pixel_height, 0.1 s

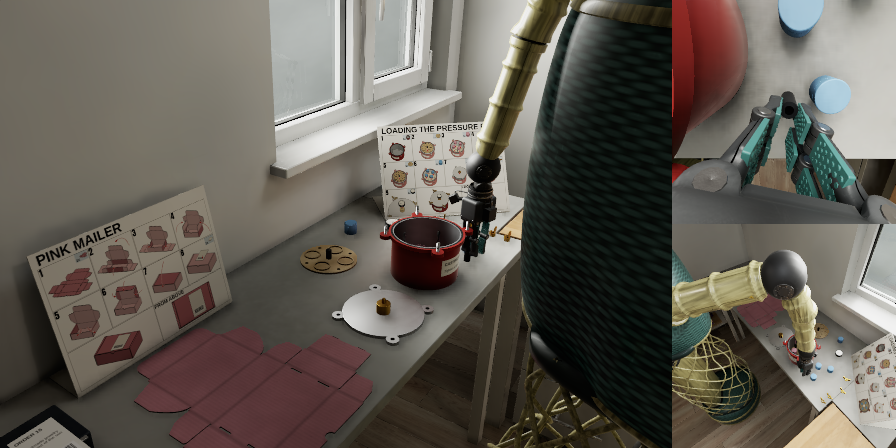R 375 758 1422, -1 100 0, 79 0 61, 16. Base. Camera 810, 0 44 90, 100 0 0

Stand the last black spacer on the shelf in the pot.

R473244056500500500494 B500500500
